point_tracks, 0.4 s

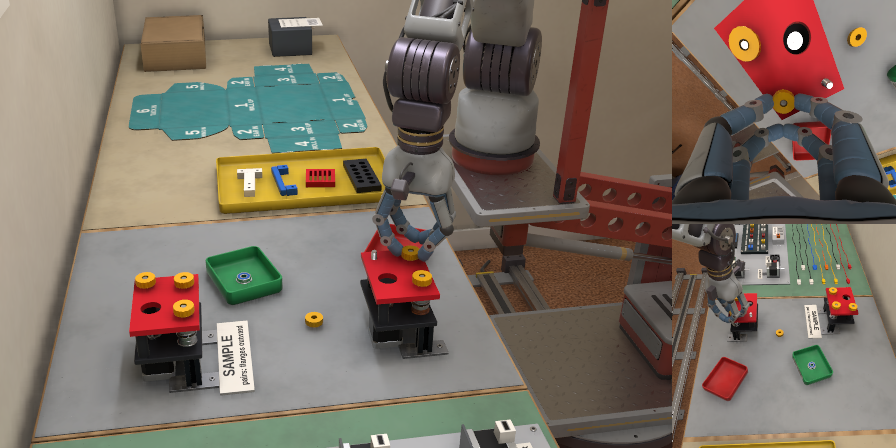R 110 26 1135, 0 86 51, -93 -18 31, 19, tips 19 -17 146, 18 18 146, -18 4 142, -18 -6 142. Camera 1502, 0 -87 -50
0: (417.8, 164.3, 1.075)
1: (427.2, 244.0, 1.129)
2: (400.4, 238.8, 1.142)
3: (0.019, -0.017, 0.146)
4: (0.018, 0.018, 0.146)
5: (-0.018, 0.004, 0.142)
6: (-0.018, -0.006, 0.142)

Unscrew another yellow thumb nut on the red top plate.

0: (417.5, 163.8, 1.074)
1: (427.9, 243.8, 1.129)
2: (399.2, 238.1, 1.142)
3: (0.019, -0.020, 0.145)
4: (0.018, 0.020, 0.145)
5: (-0.018, 0.006, 0.141)
6: (-0.018, -0.008, 0.142)
